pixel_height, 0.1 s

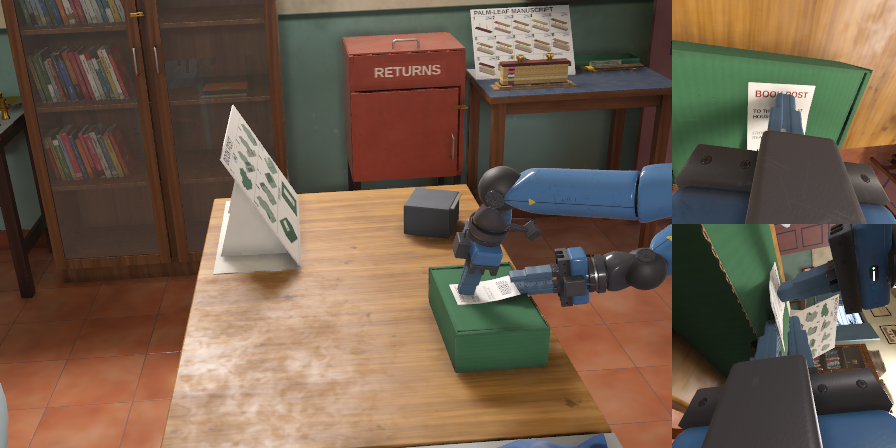R 303 692 1266, -99 13 10, -13 -99 1, 14. L 212 695 1260, -19 95 25, -3 -26 97, 0. Base. Camera 788, -2 41 91, 100 4 0

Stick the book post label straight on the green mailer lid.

R526282093500500500501 L467288090500500500501 B500500500
